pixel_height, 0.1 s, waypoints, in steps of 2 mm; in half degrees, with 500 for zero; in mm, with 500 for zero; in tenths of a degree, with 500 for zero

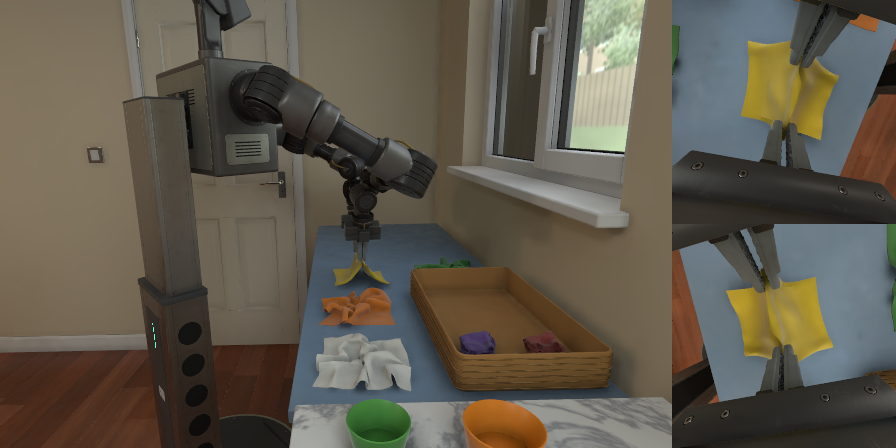R 76 405 1286, -1 98 22, 100 0 7, 3. L 69 405 1381, 2 98 -22, -100 0 -8, 8. Base. Camera 1299, 0 22 98, 100 2 0

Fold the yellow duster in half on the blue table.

R363234483499487501497 L357228482499488500497 B500500501
